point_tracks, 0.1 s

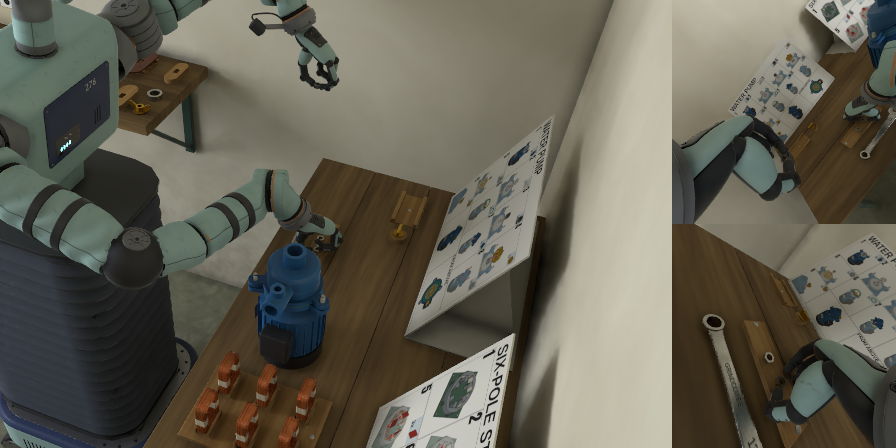R -35 57 1331, -8 74 67, 98 -7 19, 13, tips 14 21 91, 14 57 91, 6 36 62. L -34 -259 1292, -7 74 67, -89 -35 30, 4, tips 14 -27 90, 16 -48 91, 5 -38 54. Base. Camera 938, 8 -74 -67
0: (321.0, 205.6, 1.251)
1: (309.0, 252.5, 1.328)
2: (325.3, 251.1, 1.334)
3: (0.014, 0.021, 0.091)
4: (0.014, 0.057, 0.091)
5: (0.006, 0.036, 0.062)
10: (320.8, 29.1, 1.211)
11: (311.9, 85.6, 1.296)
12: (322.8, 89.3, 1.289)
13: (0.014, -0.027, 0.090)
14: (0.016, -0.048, 0.091)
15: (0.005, -0.038, 0.054)
base: (0.000, 0.000, 0.000)

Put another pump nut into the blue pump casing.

0: (321.1, 206.0, 1.251)
1: (310.5, 252.8, 1.328)
2: (323.9, 251.7, 1.334)
3: (0.015, 0.026, 0.090)
4: (0.014, 0.054, 0.092)
5: (0.006, 0.036, 0.063)
10: (321.0, 29.2, 1.211)
11: (312.8, 85.9, 1.295)
12: (322.2, 89.1, 1.289)
13: (0.015, -0.029, 0.089)
14: (0.016, -0.045, 0.089)
15: (0.005, -0.037, 0.055)
